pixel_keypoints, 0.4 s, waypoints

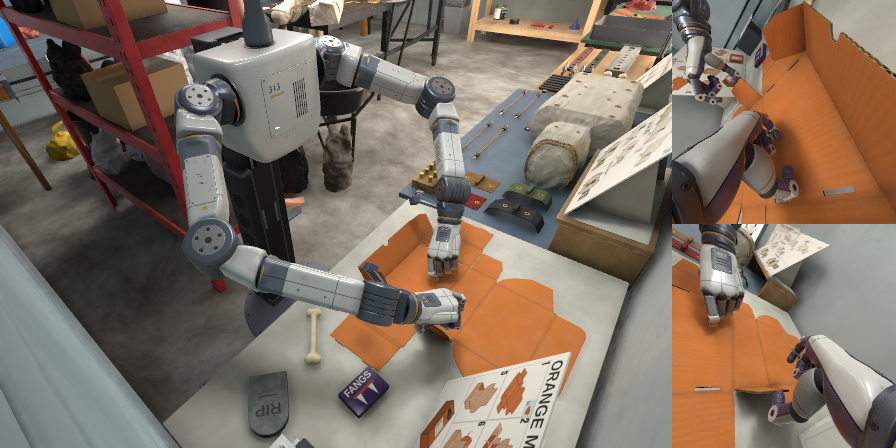R 231 212 820, 35 65 67, 89 -46 -1, 31, tips 17 16 107, 15 80 110, 7 44 74, -10 40 66, -22 39 60. L 284 130 1021, 23 81 53, 49 -57 66, 27, tips 16 -18 106, 16 -76 107, 6 -44 74, -10 -40 66, -21 -39 59. Base. Camera 1555, -5 -76 -65

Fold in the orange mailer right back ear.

R607581529604633527626616527t503499503i500500500m500500499r500500500l500500500 L598526514605567518598587512t500503501i498486505m500500499r500500499l500500500 B500500500
